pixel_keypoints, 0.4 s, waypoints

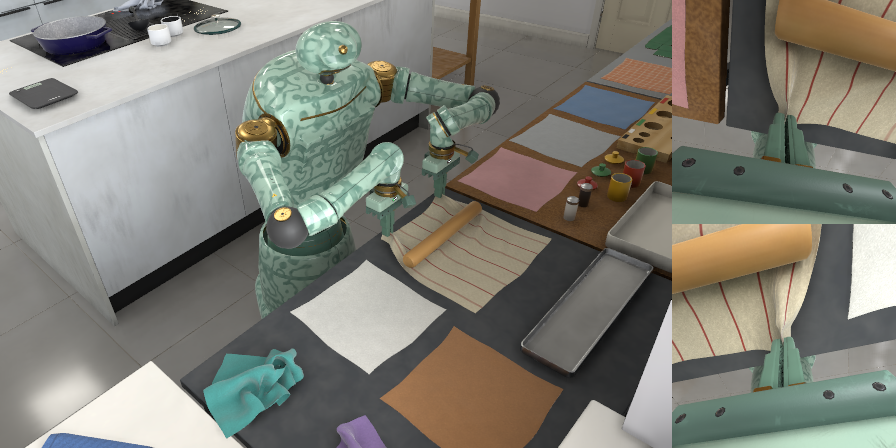R 131 16 1498, 6 80 59, -69 46 -56, 2. L 286 -89 1623, 6 80 60, -68 47 -56, 2. Base. Camera 1734, -6 -80 -60

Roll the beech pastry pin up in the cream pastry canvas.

R557443481559498486551506483 L612388483606446488609443485 B500500500
